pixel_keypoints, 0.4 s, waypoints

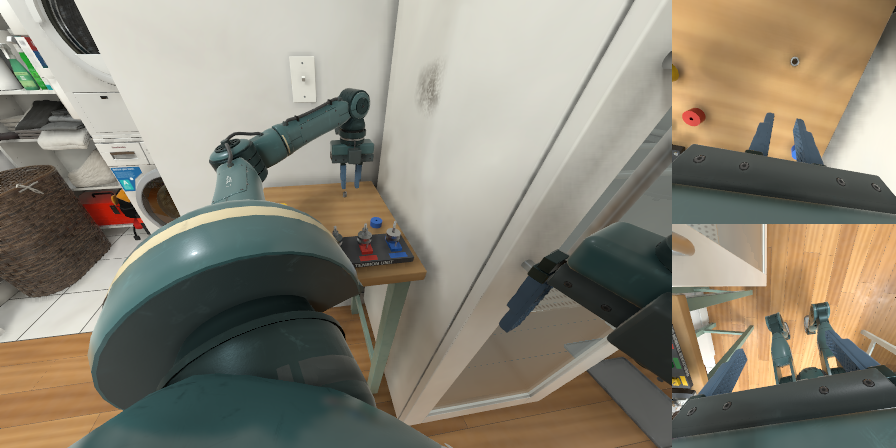R 205 128 182, 0 81 59, 43 53 -73, 110. L 41 -118 656, 0 80 60, 99 -8 11, 28. Base. Head 65 36. Camera 378, 0 -81 -59

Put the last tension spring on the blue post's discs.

R885593501 L510382627516437612501438613 B500500500 E500500
